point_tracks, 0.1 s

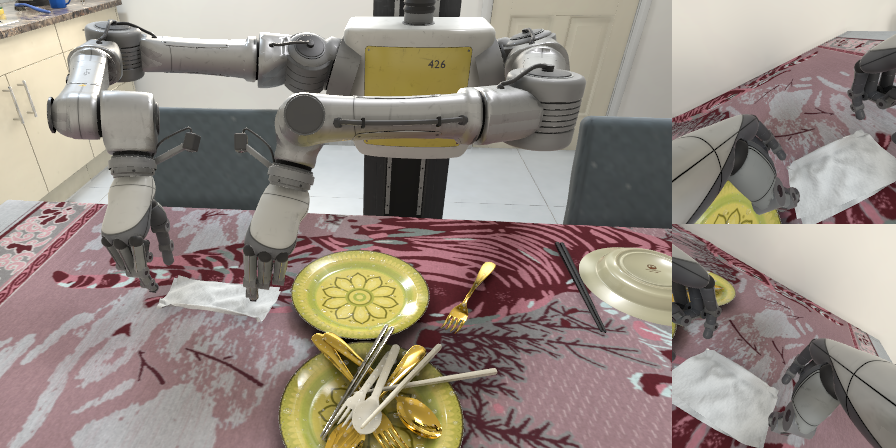R -270 71 740, 16 80 58, -14 60 -79, 27, tips 14 20 134, 16 81 135, 7 47 81, -11 44 71. L -115 82 720, -18 76 62, 14 -61 78, 27, tips 14 -21 134, 16 -81 135, 7 -47 80, -11 -43 71. Camera 1264, -1 -85 -53
0: (127.6, 205.4, 0.670)
1: (165.9, 259.2, 0.758)
2: (152.7, 280.0, 0.721)
3: (0.014, 0.020, 0.134)
4: (0.016, 0.081, 0.135)
5: (0.007, 0.047, 0.081)
6: (-0.011, 0.044, 0.071)
10: (265.6, 215.6, 0.645)
11: (262.1, 266.8, 0.738)
12: (253.9, 288.8, 0.701)
13: (0.014, -0.021, 0.134)
14: (0.016, -0.081, 0.135)
15: (0.007, -0.047, 0.080)
16: (-0.011, -0.043, 0.071)

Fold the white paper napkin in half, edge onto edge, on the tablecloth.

0: (133.0, 196.7, 0.685)
1: (168.1, 255.1, 0.766)
2: (154.5, 273.5, 0.727)
3: (0.014, 0.021, 0.134)
10: (269.2, 205.8, 0.660)
11: (263.9, 262.2, 0.746)
12: (255.5, 281.7, 0.707)
13: (0.013, -0.021, 0.135)
16: (-0.011, -0.044, 0.070)
